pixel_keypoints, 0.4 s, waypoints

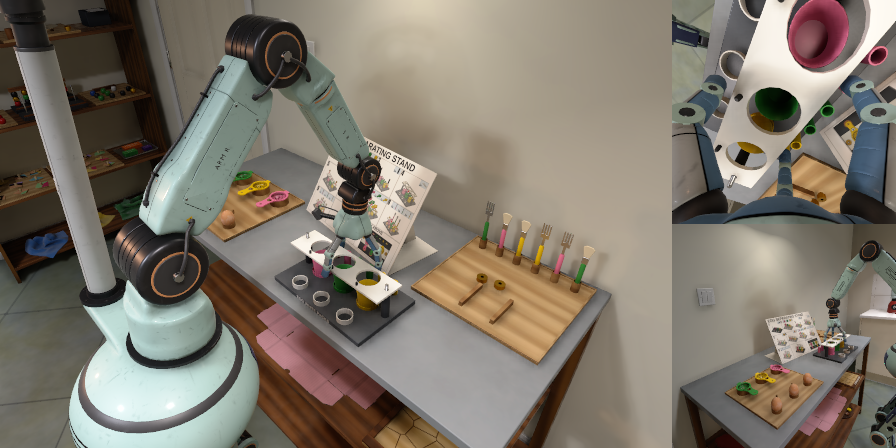R 31 93 1092, -8 85 52, 73 -30 61, 135, tips 0 -76 147, 65 38 147, -64 39 147. Base. Camera 1596, -2 -83 -55

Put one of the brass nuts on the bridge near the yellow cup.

R516493500487572498533537502t500500500i501500500m498499500 B500500500
